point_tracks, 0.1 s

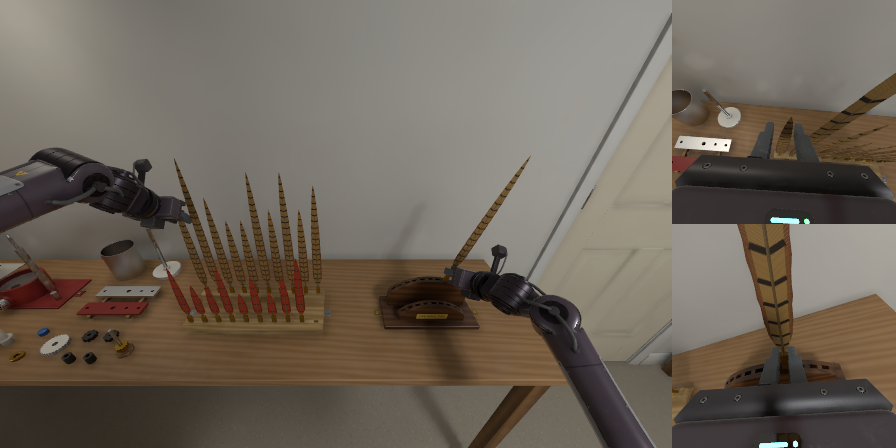R 338 141 725, -14 -3 99, 96 23 14, 11. L -420 -13 669, 0 23 97, 100 0 0, 28. Base. Head 0 31. Camera 650, 0 -85 -53
0: (479.9, 282.5, 0.606)
1: (445.7, 270.3, 0.722)
2: (455.2, 272.5, 0.727)
10: (146.5, 204.9, 0.552)
11: (188.4, 218.2, 0.669)
12: (170.4, 218.2, 0.669)
base: (0.000, 0.000, 0.000)
head: (-0.001, 0.549)

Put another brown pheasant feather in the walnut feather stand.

0: (478.1, 284.3, 0.609)
1: (444.8, 271.9, 0.726)
2: (453.2, 273.8, 0.730)
10: (146.4, 204.9, 0.552)
11: (185.3, 218.2, 0.669)
12: (173.3, 218.2, 0.669)
